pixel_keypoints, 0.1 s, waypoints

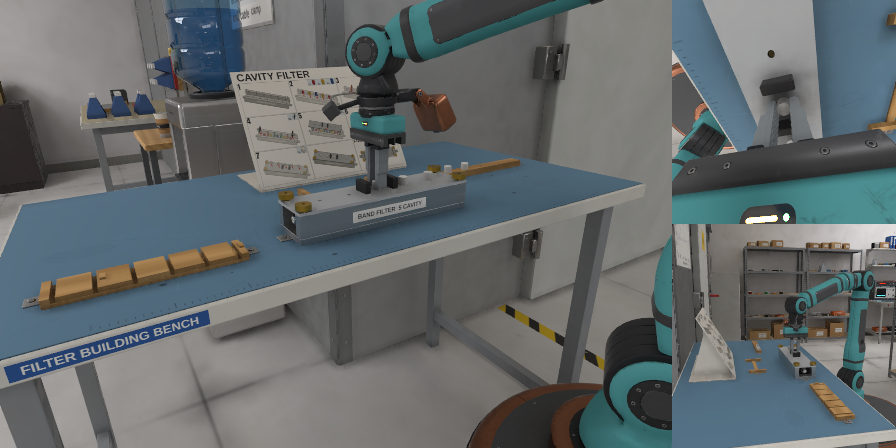R 76 -82 825, 4 93 36, -48 -30 82, 16. Camera 295, -4 -93 -36

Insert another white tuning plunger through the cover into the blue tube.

R539336501543436509536433493
